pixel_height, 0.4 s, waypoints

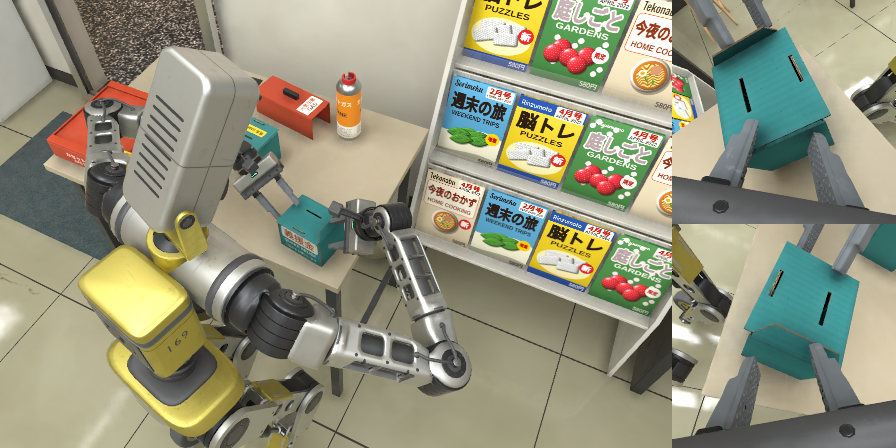R -20 1037 756, -54 75 39, 6 -42 90, 46. L -136 1047 841, 60 66 -44, -80 48 -36, 46. Base. Camera 1146, -1 80 60, 100 2 0

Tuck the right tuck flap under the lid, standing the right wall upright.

R345239106500500500501 L285207097500500501499 B500500500
